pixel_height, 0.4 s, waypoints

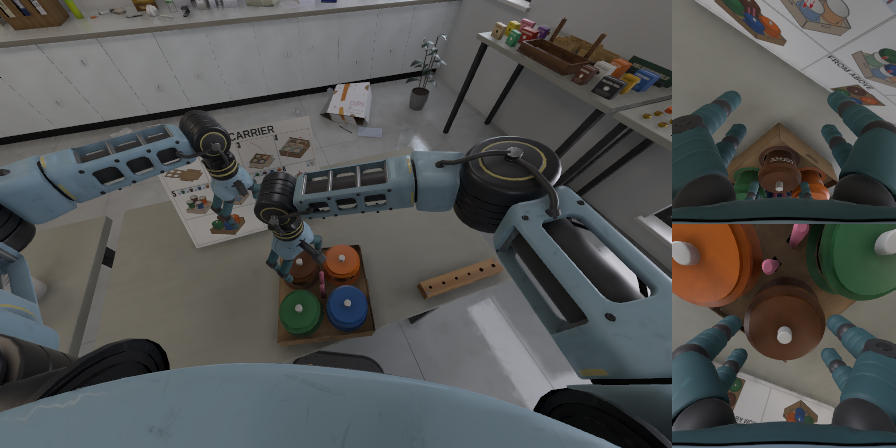R -89 507 236, 1 100 -1, -65 0 -76, 78, tips 19 -47 132, 19 47 131, -19 47 131, -19 -47 131. L -235 478 364, 0 100 0, 63 0 77, 79, tips 19 48 131, 19 -47 131, -19 -48 131, -19 48 131. Base. Head 6 56. Camera 630, 0 83 55, 100 0 0

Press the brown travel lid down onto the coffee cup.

R298261108500500500501t500500500i500500500m500500500r500499500 L245208152500500500499t500500500i500499500m500499500r500500500 B500500500
